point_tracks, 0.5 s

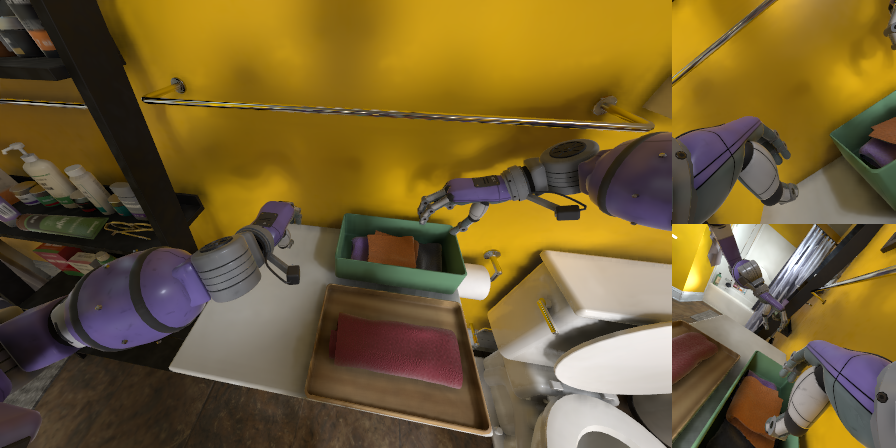R 230 -1 498, -29 63 72, -93 -37 -5, 60, tips 15 9 124, 24 84 125, 6 84 125, -10 41 66. L -100 16 513, 8 29 95, -13 95 -28, 35, tips 14 -22 125, 24 -72 125, 6 -72 125, -10 -40 66. Base. Head 9 45. Camera 533, 0 -71 -70
0: (479.5, 181.7, 0.411)
1: (454.8, 229.4, 0.500)
2: (422.3, 215.9, 0.496)
3: (0.015, 0.009, 0.124)
4: (0.024, 0.084, 0.125)
5: (0.006, 0.084, 0.125)
6: (-0.010, 0.041, 0.066)
10: (273.4, 212.6, 0.399)
11: (289.0, 241.8, 0.506)
12: (293.5, 218.5, 0.521)
13: (0.014, -0.022, 0.125)
14: (0.024, -0.072, 0.125)
15: (0.006, -0.072, 0.125)
16: (-0.010, -0.040, 0.066)
base: (0.000, 0.000, 0.000)
head: (0.161, 0.779)

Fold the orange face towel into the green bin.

0: (530.7, 185.5, 0.335)
1: (484.1, 239.1, 0.427)
2: (449.0, 215.9, 0.427)
3: (0.015, 0.010, 0.124)
5: (0.006, 0.085, 0.125)
6: (-0.010, 0.040, 0.065)
10: (273.5, 212.7, 0.398)
11: (289.0, 241.9, 0.505)
12: (293.5, 218.6, 0.521)
13: (0.015, -0.022, 0.124)
head: (0.163, 0.779)
